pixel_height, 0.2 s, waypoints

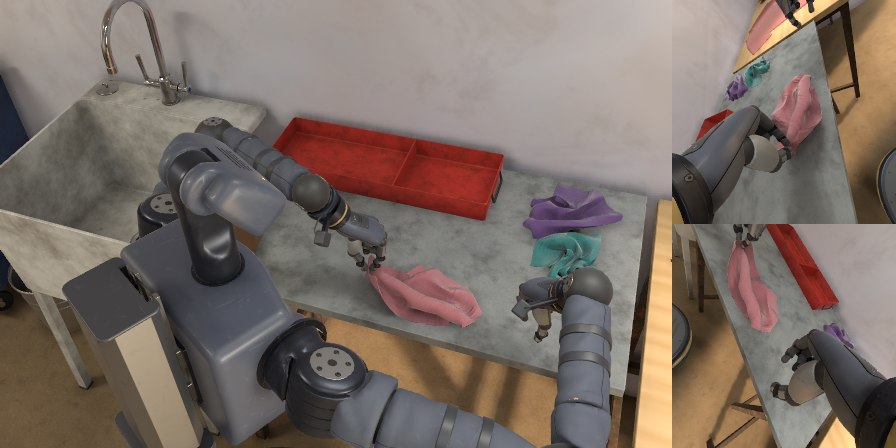R 299 1035 809, 0 100 -3, -27 3 96, 21, tips 15 22 124, 15 73 125, 7 43 74, -10 40 66, -21 39 60. L 4 1052 994, -1 100 0, -100 -1 -3, 0, tips 15 -40 123, 16 -55 124, 6 -45 63, -10 -43 56, -22 -42 51. Base. Camera 1141, -4 68 73, 100 6 0

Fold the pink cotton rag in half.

R529324106500498500501t500500500i500500500m500500499r500500500l500500499 L364265083t504471486i506528485m500501501r500500500l501501500 B500500500
